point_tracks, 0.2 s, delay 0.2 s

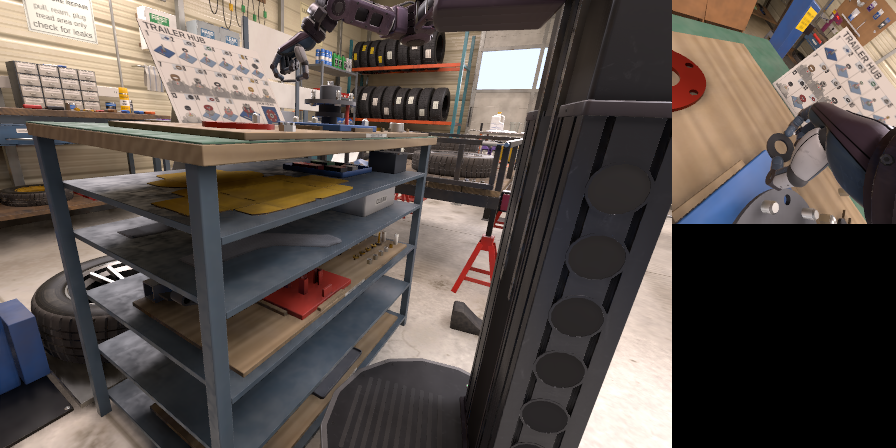R -117 -361 801, -6 95 31, -98 -12 18, 21, tips 14 16 91, 14 61 92, 6 38 54, -8 34 49, -18 35 44. Base. Camera 891, 5 -95 -30
0: (289.7, 26.8, 0.765)
1: (296.7, 81.0, 0.798)
2: (281.5, 80.4, 0.805)
3: (0.014, 0.016, 0.091)
4: (0.014, 0.061, 0.092)
5: (0.006, 0.038, 0.054)
6: (-0.008, 0.034, 0.049)
7: (-0.018, 0.035, 0.044)
base: (0.000, 0.000, 0.000)

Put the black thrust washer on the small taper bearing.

0: (324.5, 22.6, 0.801)
1: (327.2, 74.6, 0.836)
2: (317.8, 74.2, 0.839)
3: (0.014, 0.019, 0.090)
4: (0.015, 0.056, 0.090)
6: (-0.008, 0.035, 0.048)
7: (-0.017, 0.034, 0.044)
